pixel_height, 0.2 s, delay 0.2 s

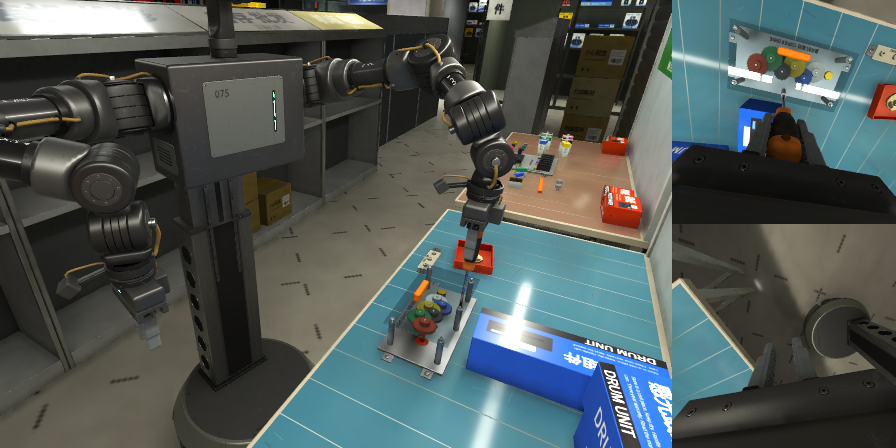R -307 480 522, 0 100 0, -70 0 72, 24. L 296 432 746, -2 100 0, 51 1 86, 32. Base. Camera 661, 1 45 89, 100 -2 0

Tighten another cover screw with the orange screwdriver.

R149336181 L470249226500611500469
